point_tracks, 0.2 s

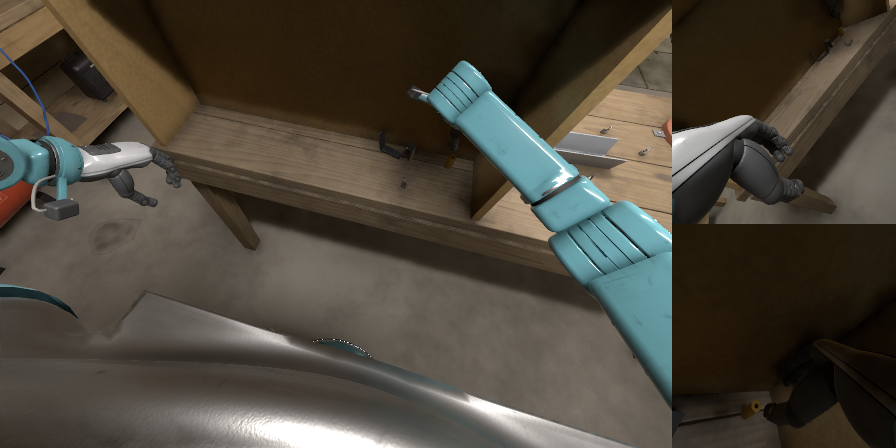R 290 -191 579, 14 37 92, 82 -56 10, 36, tips 15 21 125, 23 71 126, 6 72 125. L -334 -64 488, 2 45 89, -47 79 -39, 37, tips 15 -21 124, 24 -73 126, 7 -73 125. Base. Camera 514, 0 -47 -88
0: (483.1, 94.9, 0.469)
1: (453.0, 145.3, 0.577)
2: (472.1, 132.4, 0.582)
3: (0.015, 0.021, 0.125)
4: (0.023, 0.071, 0.126)
5: (0.006, 0.072, 0.125)
10: (109.9, 144.0, 0.381)
11: (149.1, 200.7, 0.477)
12: (171.1, 178.6, 0.499)
13: (0.015, -0.021, 0.124)
14: (0.024, -0.073, 0.126)
15: (0.007, -0.073, 0.125)
base: (0.000, 0.000, 0.000)

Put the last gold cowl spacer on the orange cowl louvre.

0: (473.7, 110.3, 0.501)
1: (448.6, 154.4, 0.609)
2: (463.1, 144.4, 0.613)
3: (0.015, 0.027, 0.125)
4: (0.024, 0.065, 0.126)
5: (0.006, 0.067, 0.125)
10: (110.2, 143.9, 0.381)
11: (149.3, 200.6, 0.478)
12: (171.3, 178.5, 0.500)
13: (0.015, -0.021, 0.125)
